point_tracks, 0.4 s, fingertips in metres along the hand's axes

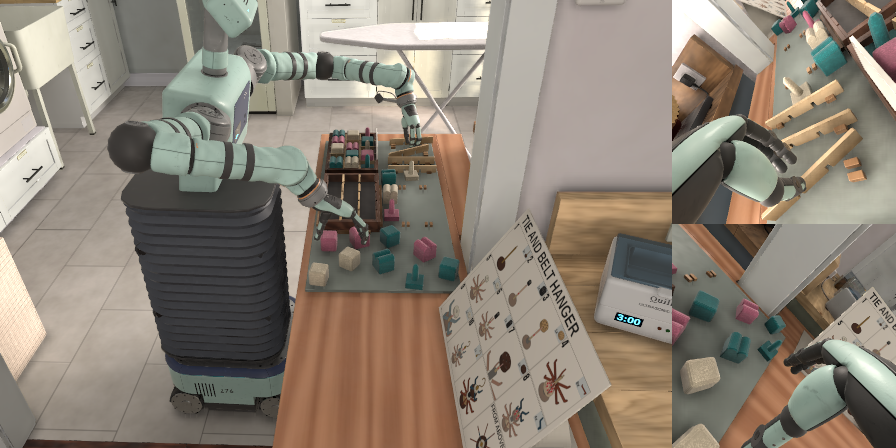R 10 28 1199, 2 82 57, 100 2 -8, 81, tips 13 -10 103, 18 89 104, 3 90 105. L 234 -259 1760, 3 83 56, -40 -51 76, 15, tips 13 -25 104, 18 -53 106, 3 -53 105. Base. Camera 849, -3 -82 -57
0: (338.3, 188.1, 1.131)
1: (316.2, 235.3, 1.203)
2: (362.8, 236.5, 1.195)
3 thumb: (0.013, -0.010, 0.103)
4 index: (0.018, 0.089, 0.104)
5 middle: (0.003, 0.090, 0.105)
10: (410.8, 105.4, 1.692)
11: (406.2, 139.1, 1.773)
12: (411.8, 143.4, 1.747)
13 thumb: (0.013, -0.025, 0.104)
14 index: (0.018, -0.053, 0.106)
15 middle: (0.003, -0.053, 0.105)
base: (0.000, 0.000, 0.000)

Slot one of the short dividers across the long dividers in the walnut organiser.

0: (338.4, 188.2, 1.131)
1: (316.2, 235.4, 1.203)
2: (362.8, 236.6, 1.195)
10: (410.5, 112.6, 1.705)
11: (406.1, 146.1, 1.784)
12: (410.5, 149.7, 1.762)
13 thumb: (0.013, -0.029, 0.105)
14 index: (0.018, -0.047, 0.106)
15 middle: (0.003, -0.049, 0.106)
